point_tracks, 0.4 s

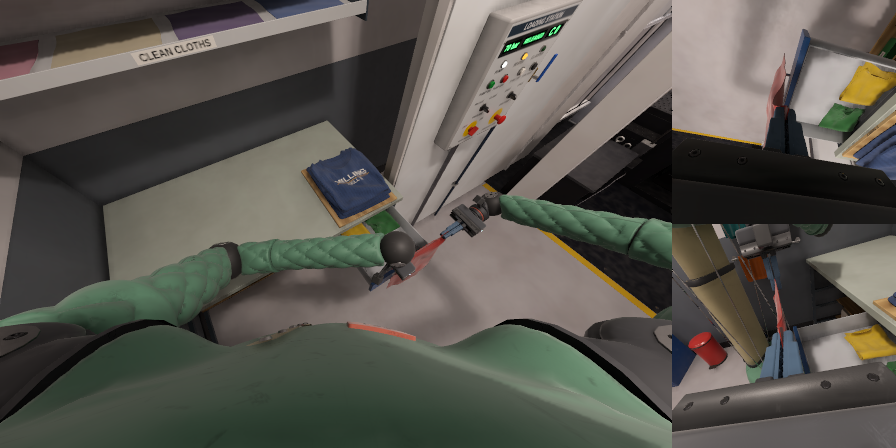R 390 38 801, -84 53 -4, -49 -74 46, 2. L 201 141 747, 24 38 89, -53 -72 45, 2. Base. Head 0 58. Camera 1665, 0 -52 -85
0: (471.5, 215.8, 0.806)
1: (446.2, 236.0, 0.796)
2: (441.8, 231.3, 0.806)
10: (395.6, 256.4, 0.640)
11: (393.3, 262.8, 0.752)
12: (397.5, 268.1, 0.742)
base: (0.000, 0.000, 0.000)
head: (-0.002, 1.013)

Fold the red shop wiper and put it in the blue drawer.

0: (458.8, 209.5, 0.843)
1: (434.7, 229.2, 0.834)
2: (430.5, 224.6, 0.844)
10: (384.3, 246.7, 0.678)
11: (383.2, 254.2, 0.790)
12: (387.3, 259.3, 0.780)
head: (-0.003, 1.010)
